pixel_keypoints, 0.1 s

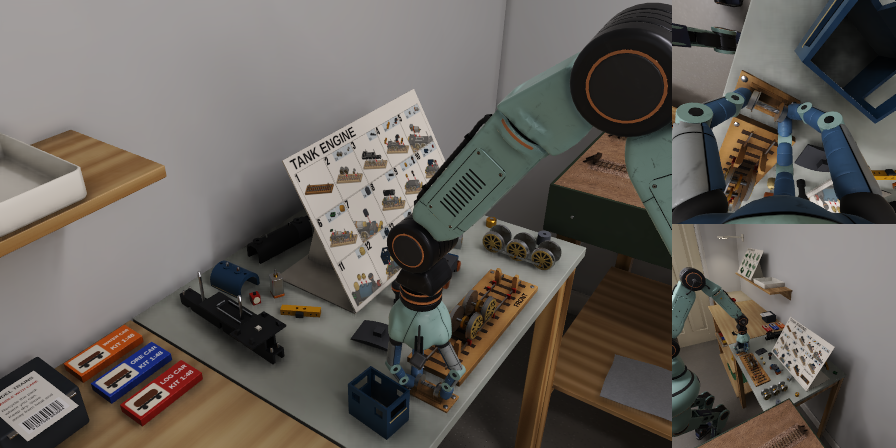R 125 234 992, 4 86 52, -79 -29 54, 30, tips 0 -48 147, 9 6 147, -9 6 147. Base. Camera 744, -3 -85 -52

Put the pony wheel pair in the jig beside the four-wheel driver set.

R582634500590733504570719496t500509499i498493497m501493498
